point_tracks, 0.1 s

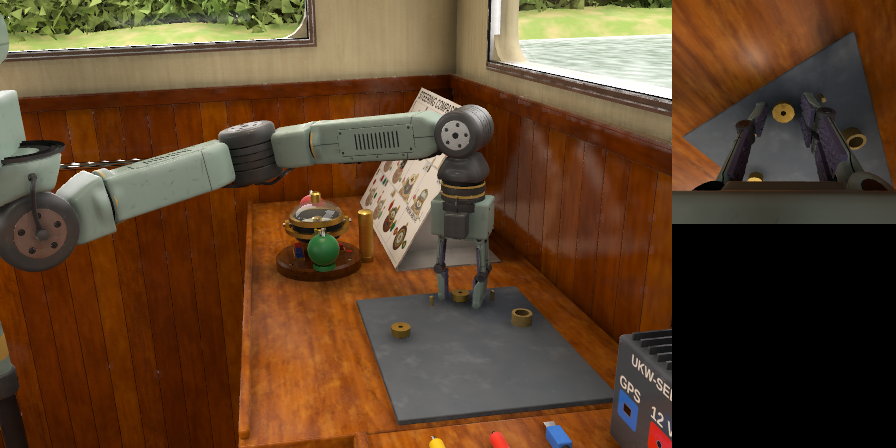R 192 101 1000, 4 95 31, 91 9 -40, 42. Base. Camera 1266, -4 -95 -32
0: (461.6, 214.4, 0.963)
1: (440.5, 286.2, 1.013)
2: (480.3, 291.6, 0.988)
base: (0.000, 0.000, 0.000)

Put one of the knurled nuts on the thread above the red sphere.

0: (461.7, 217.5, 0.964)
1: (440.6, 289.0, 1.014)
2: (480.3, 294.5, 0.989)
